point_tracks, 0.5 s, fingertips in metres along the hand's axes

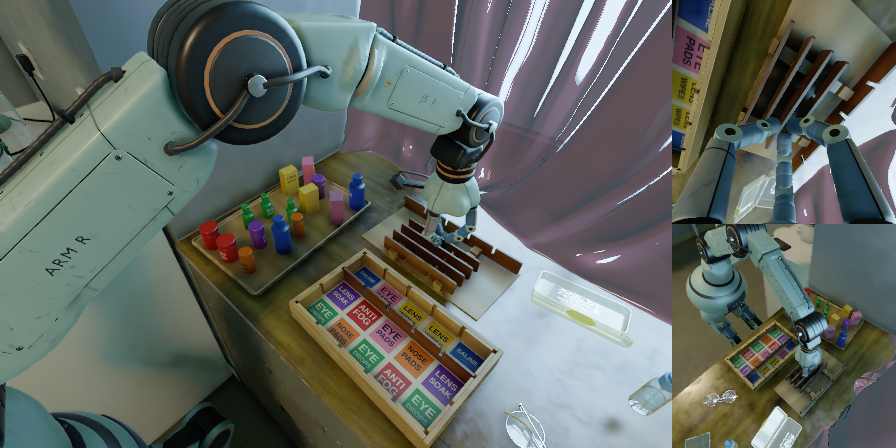R 201 23 689, 7 70 71, 74 -51 43, 10, tips 0 -14 146, 11 6 145, -11 6 145. Base. Camera 573, -3 -73 -68
0: (450.6, 186.0, 0.604)
1: (436.1, 239.2, 0.683)
2: (445.7, 231.0, 0.695)
3 thumb: (0.000, -0.014, 0.146)
4 index: (0.011, 0.006, 0.145)
5 middle: (-0.011, 0.006, 0.145)
base: (0.000, 0.000, 0.000)

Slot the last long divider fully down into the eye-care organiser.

0: (468.1, 168.3, 0.654)
1: (455.6, 218.1, 0.737)
2: (466.1, 208.2, 0.750)
3 thumb: (0.000, -0.016, 0.147)
4 index: (0.014, 0.008, 0.146)
5 middle: (-0.014, 0.008, 0.146)
